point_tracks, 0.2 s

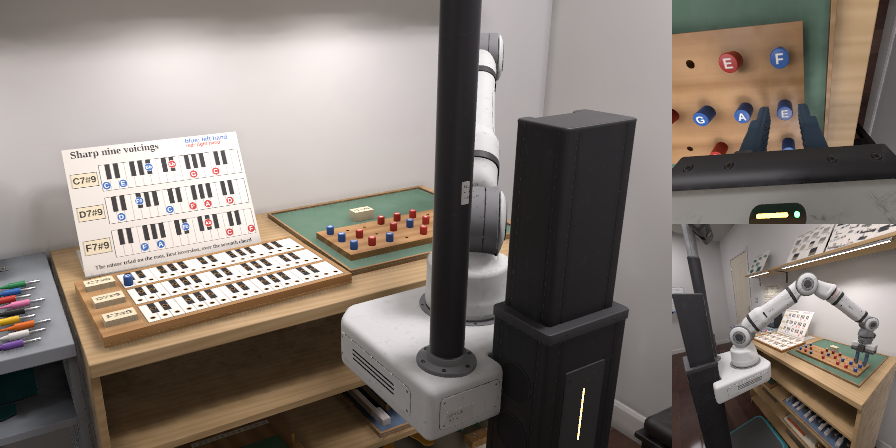R 365 -57 1761, 1 95 32, 88 -16 44, 31. Base. Camera 586, -2 -94 -33
0: (472.5, 158.4, 1.723)
1: (462.6, 203.4, 1.749)
2: (477.6, 200.6, 1.772)
base: (0.000, 0.000, 0.000)

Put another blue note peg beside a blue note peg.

0: (472.2, 162.7, 1.727)
1: (462.4, 207.5, 1.753)
2: (477.4, 204.7, 1.776)
base: (0.000, 0.000, -0.001)
